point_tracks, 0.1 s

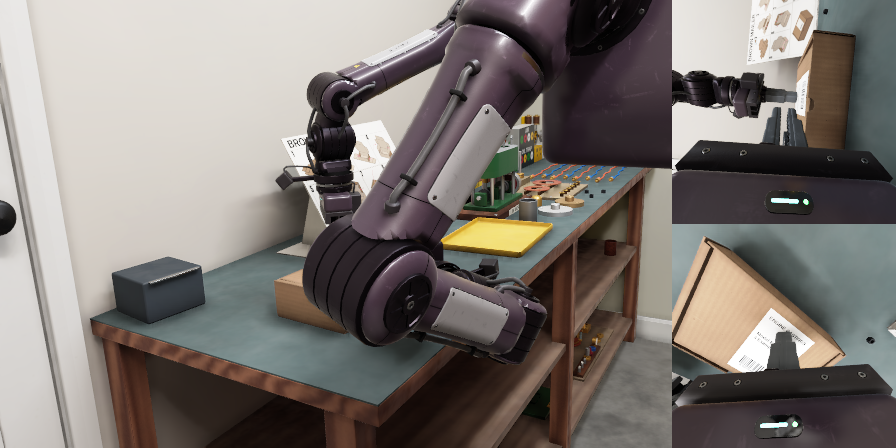R 4 58 1102, 5 97 24, -10 -23 97, 0. L 84 60 982, -45 -19 88, 6 97 24, 8. Base. Camera 397, -6 -97 -24
0: (333.4, 189.4, 1.073)
1: (337.7, 256.6, 1.092)
2: (336.5, 253.5, 1.111)
10: (430.7, 280.3, 0.877)
11: (387.5, 268.7, 0.986)
12: (386.7, 251.9, 0.979)
base: (0.000, 0.000, 0.000)

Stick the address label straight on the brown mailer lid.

0: (335.4, 183.5, 1.068)
1: (339.9, 251.1, 1.087)
2: (338.7, 248.0, 1.106)
10: (430.7, 280.2, 0.877)
11: (387.5, 268.6, 0.986)
12: (386.7, 251.3, 0.979)
